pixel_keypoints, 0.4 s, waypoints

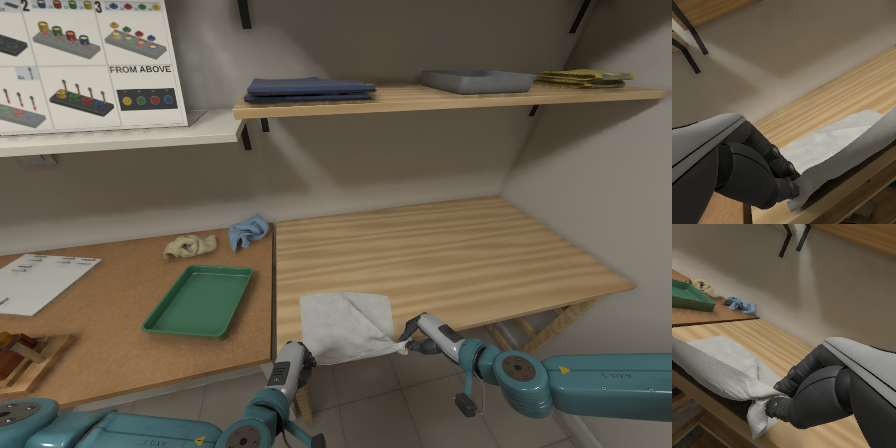R 168 277 531, -41 59 70, -29 -81 51, 0, tips 17 42 125, 22 52 126, 7 46 124. L -57 306 492, 29 50 82, 11 83 -54, 0, tips 12 -41 124, 21 -46 124, 4 -47 125. Base. Head -12 38. Camera 633, 0 -79 -61

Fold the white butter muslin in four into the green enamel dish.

R606650506571680501566663508t501530485i496477489m498493495 L447706507473712505473697505t507470485i497517491m501510494 B501500500 E499500
